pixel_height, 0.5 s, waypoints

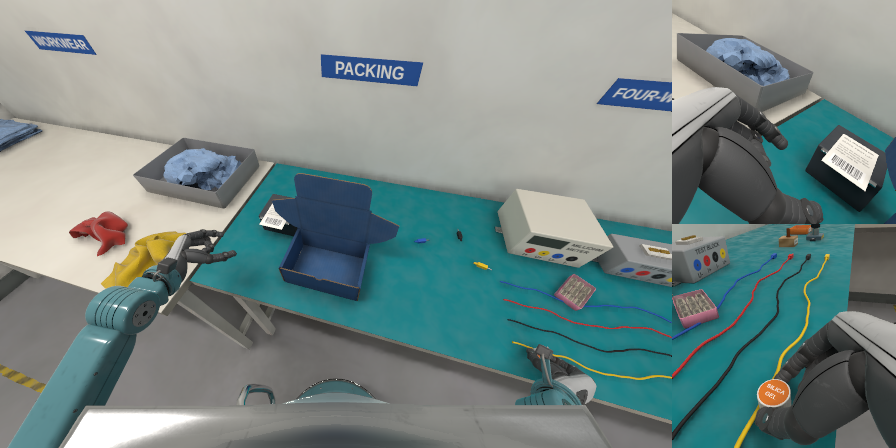R 482 598 95, 21 72 66, 96 0 -30, 14, tips 15 26 124, 16 66 125, 6 43 72. L -279 462 317, 65 53 55, 65 -1 -76, 39, tips 15 -9 124, 16 -84 125, 6 -43 75. Base. Head 0 50. Camera 614, 0 77 64, 100 0 0

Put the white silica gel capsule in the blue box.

R546350048500497500486t501509498i501491498m500500495 L223243152500500500501t500500500i500500500m500500500
